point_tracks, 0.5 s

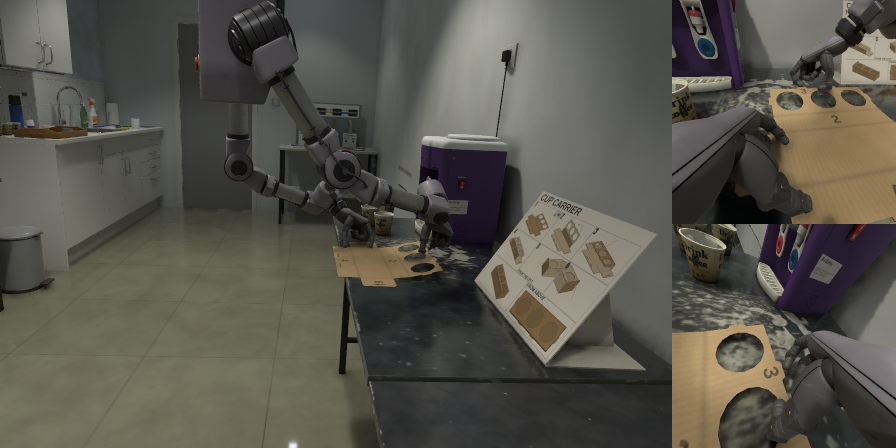R 285 90 1380, -19 94 27, 62 -10 78, 26, tips 15 19 108, 23 75 109, 5 44 74, -11 40 66, -27 38 59. L 77 70 1476, 4 92 -38, -98 -3 -19, 50, tips 19 1 124, 24 -85 126, 5 -44 70, -11 -40 62, -27 -37 56. Base. Camera 1192, 5 -97 -25
0: (435.9, 215.3, 1.348)
1: (422.9, 252.8, 1.363)
2: (429.6, 250.7, 1.398)
3: (0.015, 0.019, 0.108)
4: (0.023, 0.075, 0.109)
5: (0.005, 0.044, 0.074)
6: (-0.011, 0.040, 0.066)
7: (-0.027, 0.038, 0.059)
10: (355.9, 211.2, 1.522)
11: (347.8, 243.7, 1.469)
12: (368.2, 244.2, 1.483)
13: (0.019, 0.001, 0.124)
14: (0.024, -0.085, 0.126)
15: (0.005, -0.044, 0.070)
16: (-0.011, -0.040, 0.062)
17: (-0.027, -0.037, 0.056)
base: (0.000, 0.000, 0.000)

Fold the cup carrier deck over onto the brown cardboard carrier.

0: (436.5, 209.6, 1.337)
1: (419.5, 245.8, 1.356)
2: (425.3, 244.1, 1.391)
3: (0.015, 0.018, 0.108)
4: (0.022, 0.069, 0.108)
5: (0.005, 0.043, 0.074)
7: (-0.027, 0.038, 0.060)
10: (354.0, 215.2, 1.521)
11: (345.7, 247.9, 1.471)
12: (365.0, 248.7, 1.484)
13: (0.014, -0.004, 0.125)
14: (0.024, -0.088, 0.126)
16: (-0.011, -0.041, 0.062)
17: (-0.027, -0.038, 0.056)
